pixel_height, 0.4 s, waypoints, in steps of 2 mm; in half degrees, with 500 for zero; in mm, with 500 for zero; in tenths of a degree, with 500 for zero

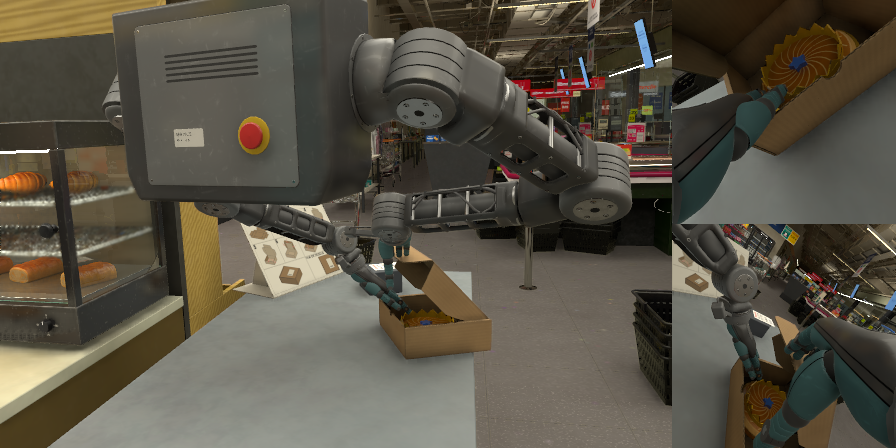R 113 310 1201, 7 93 36, 18 -37 91, 96, tips 15 -13 123, 21 106 124, 4 107 125, -12 106 122. L 75 495 1401, -14 99 0, -98 -14 -11, 29, tips 56 -104 74, 27 -143 97, 5 -153 103, -18 -144 99. Base. Camera 1344, -1 17 99, 100 4 0

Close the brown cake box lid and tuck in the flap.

R391267517t500500500m500500500r500500500 L369319421499500503500t501501501i500500500m488502499r515498497 B500500500
